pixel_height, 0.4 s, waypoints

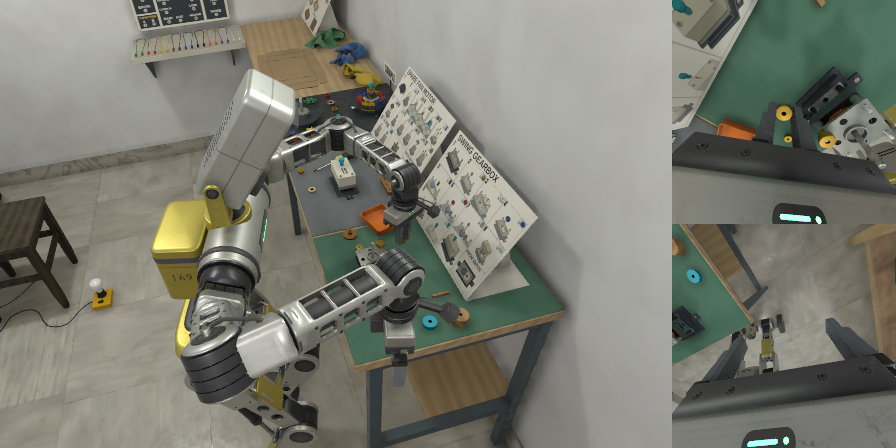R 69 763 497, 0 100 0, 0 0 -100, 110. L 138 940 974, 0 100 0, -73 0 -68, 21. Base. Camera 1055, -3 67 74, 100 5 0

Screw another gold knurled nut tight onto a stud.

R394349292 L397237144500444500480 B500500500
